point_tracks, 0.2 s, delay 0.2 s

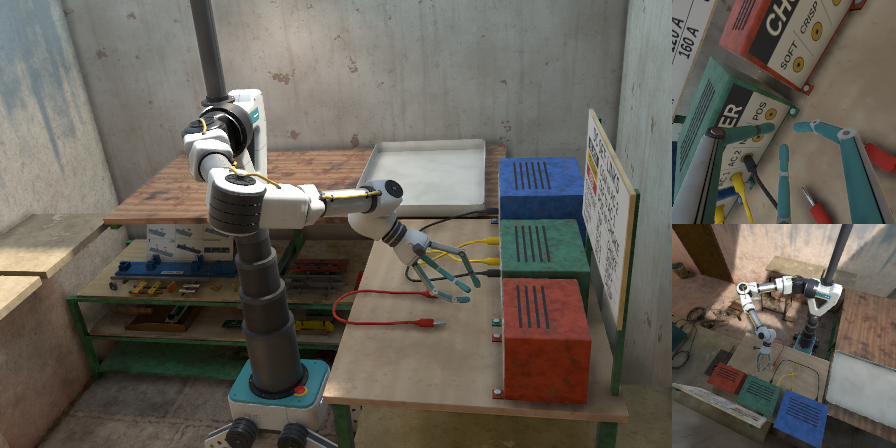R 306 152 1445, 80 60 10, -56 67 49, 32, tips 0 -22 199, 19 11 200, -19 11 199. Base. Camera 867, -11 -89 -43
0: (427.3, 258.4, 1.432)
1: (475.7, 282.2, 1.432)
2: (460.8, 296.0, 1.457)
3: (0.000, -0.022, 0.199)
4: (0.019, 0.011, 0.200)
5: (-0.019, 0.011, 0.199)
base: (0.000, 0.000, 0.000)

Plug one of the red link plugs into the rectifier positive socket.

0: (400.8, 244.3, 1.493)
1: (446.1, 270.3, 1.489)
2: (429.6, 283.8, 1.519)
3: (0.000, -0.025, 0.199)
4: (0.022, 0.013, 0.200)
5: (-0.022, 0.013, 0.199)
